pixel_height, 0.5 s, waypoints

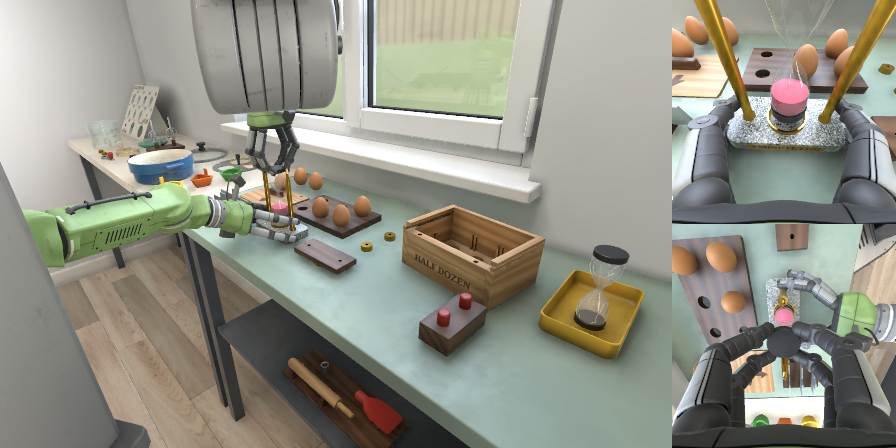R -147 228 796, 0 100 0, -75 0 -66, 18, tips 18 -17 145, 18 16 145, -18 17 145, -18 -17 145. L -160 360 792, 66 42 62, 69 0 -73, 101, tips 18 63 149, 18 -55 151, -18 -72 146, -18 79 143. Base. Camera 390, -2 43 90, 100 4 0

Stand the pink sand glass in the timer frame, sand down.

R274170154500500500486t500502499i501497499m501498499r501503499 L275220030500500500485t500497501i500516501m500524506r500469509 B500500500
